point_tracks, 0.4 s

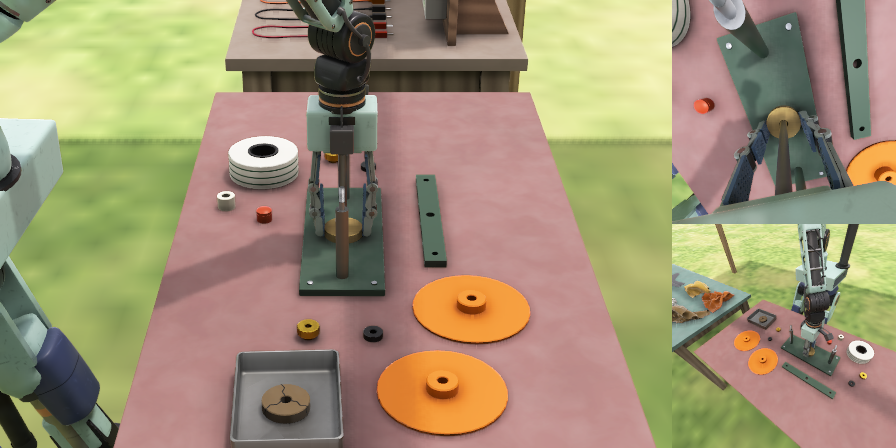R 11 -7 1536, 1 87 50, 100 0 -2, 53. Base. Camera 805, -1 -86 -50
0: (341.6, 143.1, 1.476)
1: (317.0, 218.4, 1.537)
2: (367.7, 218.4, 1.535)
base: (0.000, 0.000, 0.000)

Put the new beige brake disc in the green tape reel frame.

0: (341.6, 142.5, 1.475)
1: (308.8, 217.8, 1.537)
2: (375.9, 217.8, 1.534)
